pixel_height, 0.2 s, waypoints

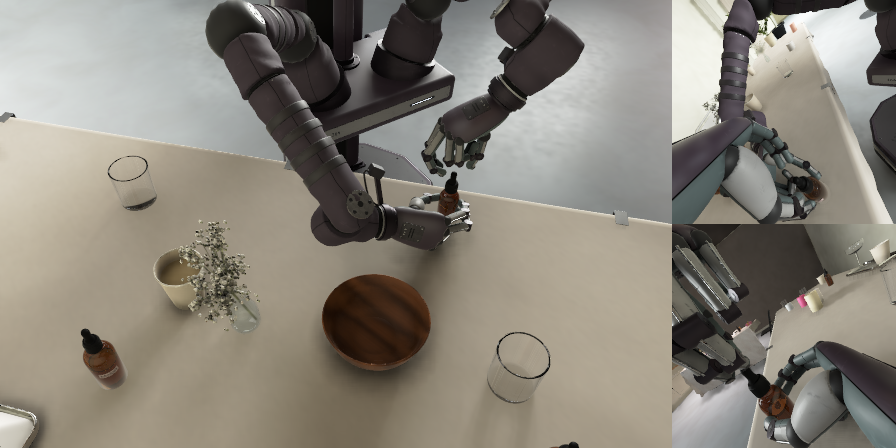R 211 747 745, 56 36 75, 80 0 -59, 32, tips 15 15 140, 24 62 141, 7 63 141, -9 33 70, -22 32 63. L 212 654 752, 0 100 -1, 99 0 17, 40, tips 15 -14 140, 24 -69 141, 6 -69 140, -9 -32 70, -22 -32 62. Camera 791, 0 73 68, 100 1 0

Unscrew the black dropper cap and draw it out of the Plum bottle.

R448203043500500500483t501516497i499494497m499491496r500500498l500500498 L455164136501555500501t500500500i500500500m500500500r500500500l500501500
